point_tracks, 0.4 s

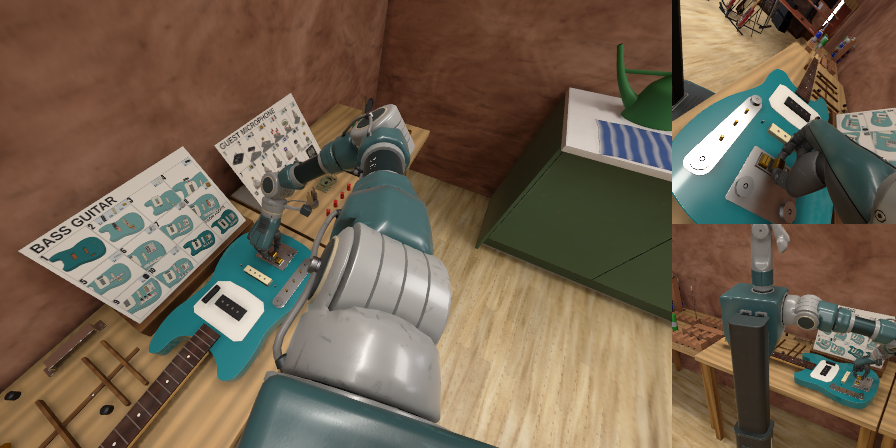R -195 91 773, 0 60 80, -50 69 -52, 5, tips 16 33 124, 17 60 125, 6 45 62, -10 43 56, -22 41 51. Base. Head -74 53. Camera 770, 0 -60 -80
0: (263.0, 230.0, 0.677)
1: (274.5, 249.4, 0.779)
2: (269.4, 255.5, 0.767)
3: (0.016, 0.033, 0.124)
4: (0.017, 0.060, 0.125)
5: (0.006, 0.045, 0.062)
6: (-0.010, 0.043, 0.056)
7: (-0.022, 0.041, 0.051)
base: (0.000, 0.000, 0.000)
head: (-1.299, 0.921)

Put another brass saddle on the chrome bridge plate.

0: (263.6, 231.5, 0.684)
1: (274.4, 251.5, 0.784)
2: (270.3, 256.3, 0.773)
3: (0.018, 0.047, 0.119)
4: (0.019, 0.045, 0.120)
7: (-0.021, 0.041, 0.051)
